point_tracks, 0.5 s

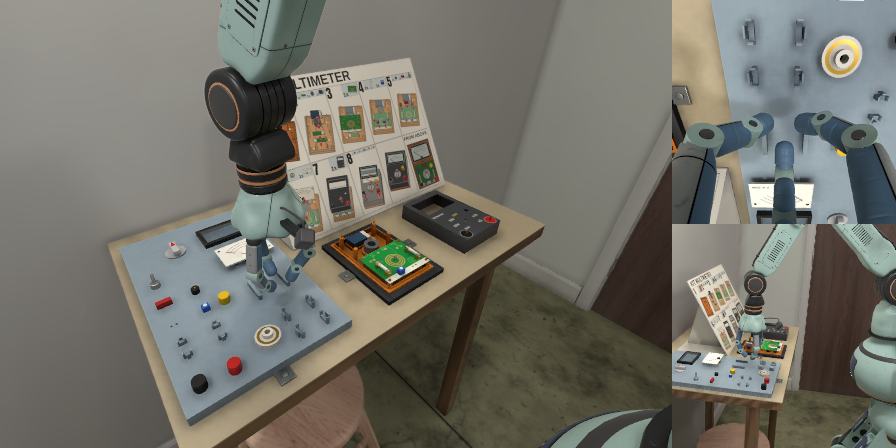R -87 74 526, 2 83 55, -99 8 -9, 21, tips 0 -19 147, 16 10 147, -16 10 147. Camera 399, -1 -83 -55
0: (266.0, 203.1, 0.459)
1: (290.3, 271.9, 0.528)
2: (262.1, 274.7, 0.524)
3: (0.000, -0.019, 0.147)
4: (0.016, 0.010, 0.147)
5: (-0.016, 0.010, 0.147)

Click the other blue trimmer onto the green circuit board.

0: (188.8, 220.0, 0.447)
1: (222.7, 288.3, 0.516)
2: (194.6, 290.8, 0.512)
3: (0.000, -0.018, 0.147)
4: (0.015, 0.009, 0.147)
